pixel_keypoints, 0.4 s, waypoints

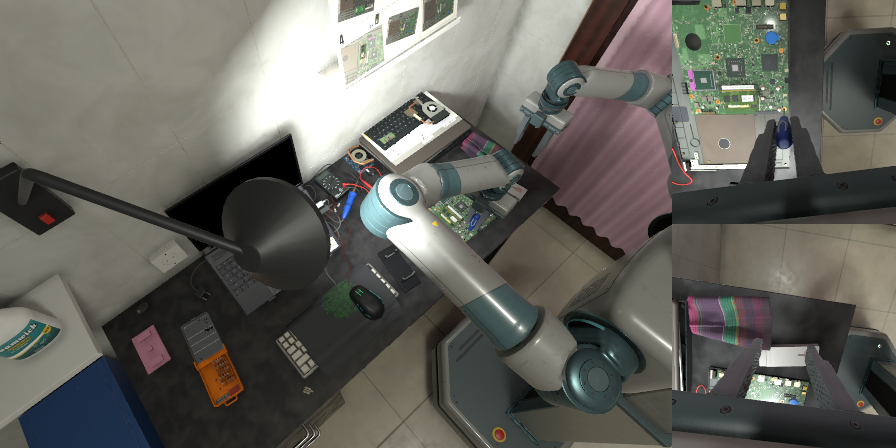R 595 -245 1211, 5 47 88, 64 66 -39, 60. L 400 -5 1125, 5 47 88, 72 59 -36, 19. Base. Camera 1131, -5 -47 -88

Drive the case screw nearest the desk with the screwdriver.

R704341500 L647463500639495507632497493 B500500500
